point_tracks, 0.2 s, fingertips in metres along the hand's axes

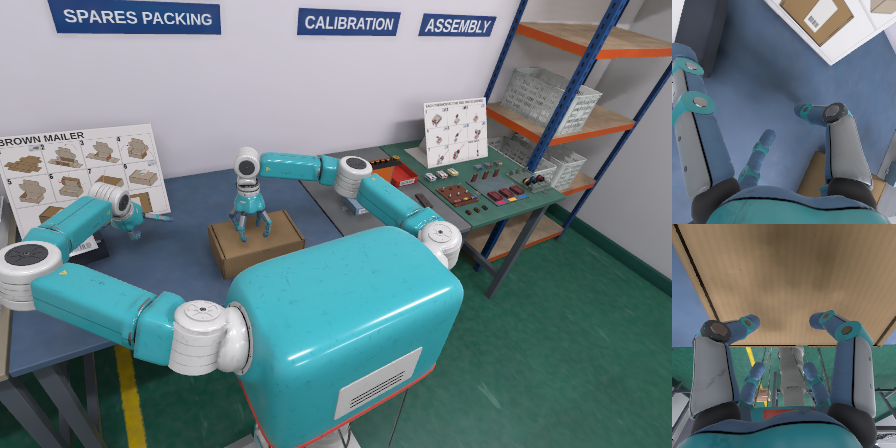R -249 19 1119, -6 85 52, 96 19 -20, 71, tips 0 -42 123, 44 0 124, 0 43 123, -43 0 123. L -578 3 1104, -18 30 94, -20 -94 26, 34, tips 0 24 123, 96 0 109, 0 -23 123, -95 0 109. Base. Camera 1663, 14 -77 -63
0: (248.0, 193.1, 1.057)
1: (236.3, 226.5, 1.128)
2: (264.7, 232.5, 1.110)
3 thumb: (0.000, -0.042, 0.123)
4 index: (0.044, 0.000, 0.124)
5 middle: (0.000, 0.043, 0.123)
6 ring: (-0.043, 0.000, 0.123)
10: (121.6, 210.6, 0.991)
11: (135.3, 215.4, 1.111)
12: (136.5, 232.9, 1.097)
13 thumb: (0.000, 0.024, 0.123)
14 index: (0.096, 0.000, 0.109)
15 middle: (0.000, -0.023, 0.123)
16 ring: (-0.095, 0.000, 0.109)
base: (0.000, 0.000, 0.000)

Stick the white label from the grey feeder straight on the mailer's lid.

0: (259.0, 182.4, 1.072)
1: (248.1, 214.5, 1.147)
2: (271.1, 220.4, 1.134)
3 thumb: (0.000, -0.033, 0.122)
4 index: (0.031, 0.000, 0.122)
5 middle: (0.000, 0.030, 0.122)
6 ring: (-0.031, 0.000, 0.122)
10: (98.3, 221.9, 0.956)
11: (117.2, 218.2, 1.076)
12: (118.1, 233.2, 1.073)
13 thumb: (0.000, 0.020, 0.122)
14 index: (0.095, 0.000, 0.109)
15 middle: (0.000, -0.018, 0.121)
16 ring: (-0.096, 0.000, 0.108)
